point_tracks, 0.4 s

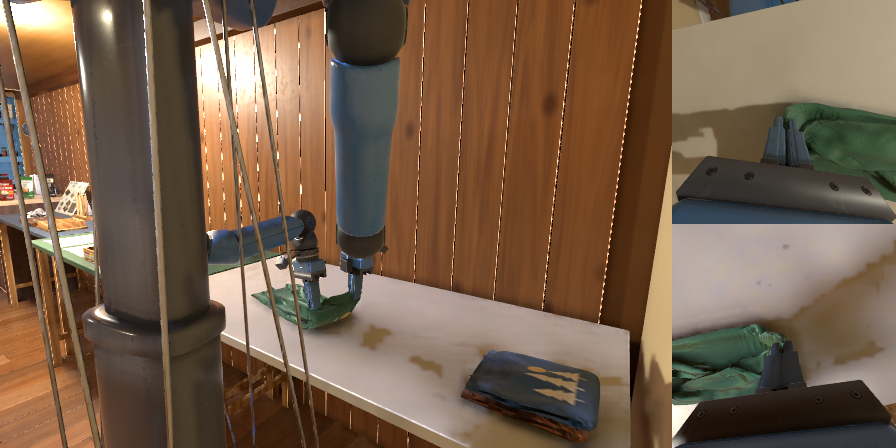R 55 206 1105, -4 97 23, 58 21 -79, 4. L -60 219 1029, 14 99 6, -57 3 82, 6. Base. Camera 482, 0 -98 -17
0: (355.6, 254.0, 1.077)
1: (351.1, 291.2, 1.115)
2: (356.2, 294.2, 1.095)
10: (306.8, 259.6, 1.021)
11: (310.6, 301.9, 1.039)
12: (315.6, 303.2, 1.018)
base: (0.000, 0.000, 0.000)

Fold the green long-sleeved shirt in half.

0: (350.9, 241.7, 1.092)
1: (346.7, 279.2, 1.127)
2: (351.1, 281.6, 1.110)
10: (300.7, 247.2, 1.041)
11: (305.8, 289.4, 1.054)
12: (310.8, 289.9, 1.031)
